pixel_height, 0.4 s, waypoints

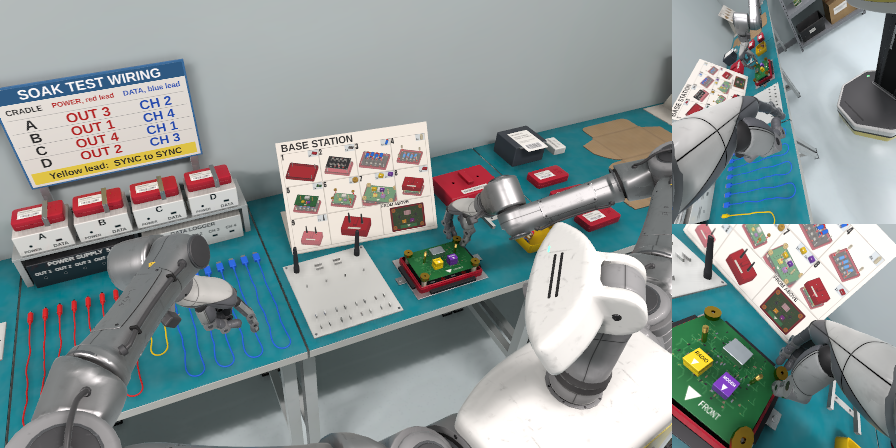R 309 945 1056, 2 100 -1, -51 2 86, 26, tips 15 30 134, 25 72 136, 7 72 136, -11 43 71. L -224 767 598, -12 99 -8, -80 -14 -59, 0, tips 27 -85 102, 31 -119 131, 6 -44 70, -11 -41 63. Base. Camera 998, -1 65 76, 100 1 0

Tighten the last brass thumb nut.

R457236055500432502501t500500500i500500500m500500500r500500500 L216336231500500500500t500500500i500500500m501500499r500501501 B500500500
